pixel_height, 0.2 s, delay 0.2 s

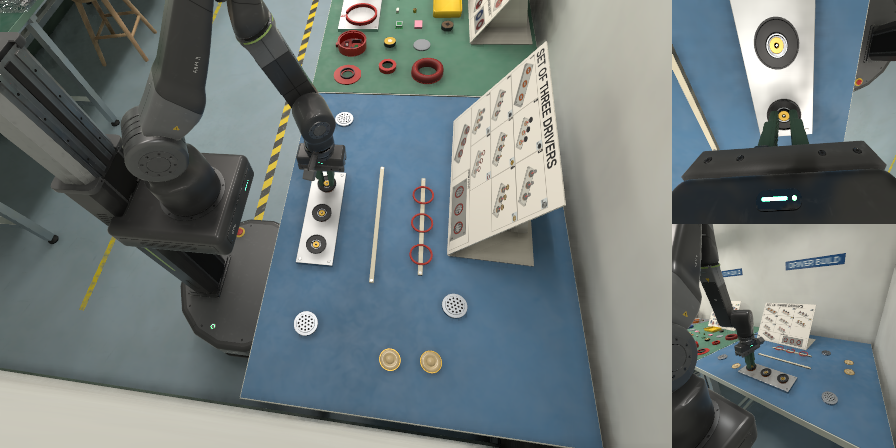R -99 804 563, 0 100 0, -99 0 14, 15. Base. Camera 840, -8 88 47, 100 9 0

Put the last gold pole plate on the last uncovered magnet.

R325179037500500500515 B500500500
